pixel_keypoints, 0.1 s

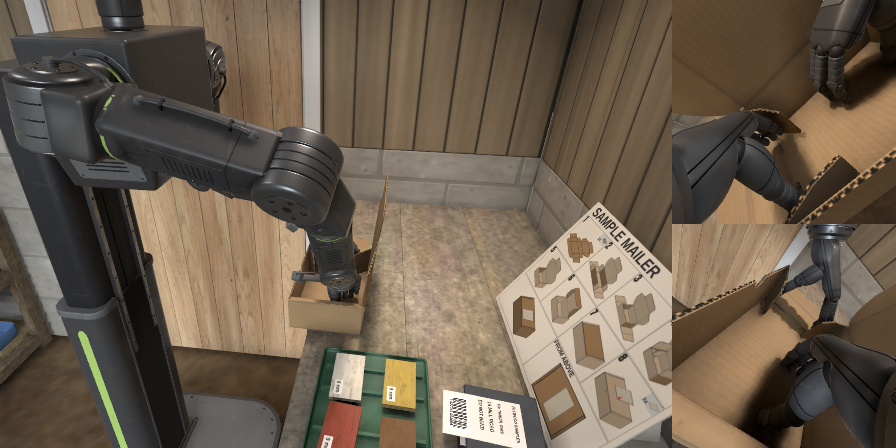R 5 179 929, -1 88 48, 18 -47 86, 58, tips 13 4 105, 17 74 105, 3 75 105, -11 77 102, -23 78 91. L -3 97 1046, -2 87 48, -98 -10 15, 81, tips 14 11 103, 18 -89 104, 4 -90 105, -10 -90 102, -23 -88 86. Base. Camera 1440, 2 -88 -48

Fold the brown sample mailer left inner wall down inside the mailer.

R502556504498636511503610497t500505500i500499500m500499500r500501500l500501499 L505478530485535530523543527t499502499i500499499m500500500r500500500l500500500
